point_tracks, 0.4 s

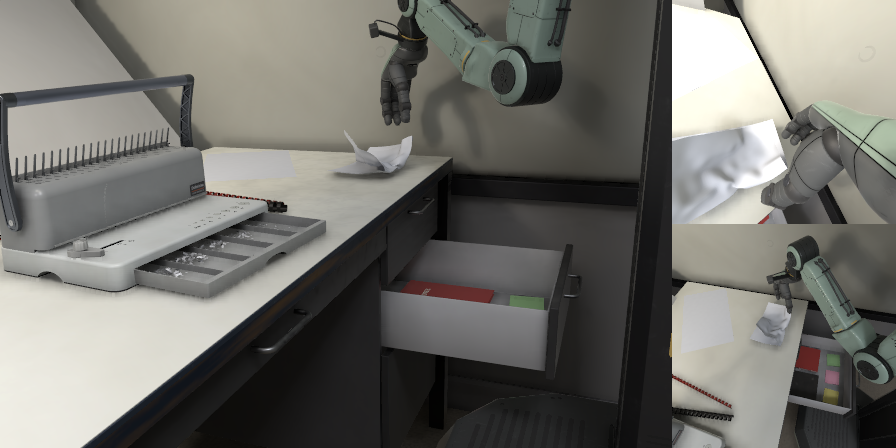R 141 -244 1524, 7 99 11, -21 -10 97, 85, tips 20 4 149, 27 109 150, 5 108 150, -16 109 145. Camera 619, -3 -96 -27
0: (394.1, 61.4, 1.511)
1: (404.3, 113.9, 1.473)
2: (390.4, 116.6, 1.576)
3: (0.020, 0.004, 0.149)
4: (0.027, 0.109, 0.150)
5: (0.005, 0.108, 0.150)
6: (-0.016, 0.109, 0.145)

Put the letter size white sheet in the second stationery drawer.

0: (393.4, 61.7, 1.507)
1: (400.6, 114.1, 1.466)
2: (390.6, 117.4, 1.571)
4: (0.027, 0.108, 0.150)
5: (0.005, 0.109, 0.150)
6: (-0.015, 0.108, 0.145)
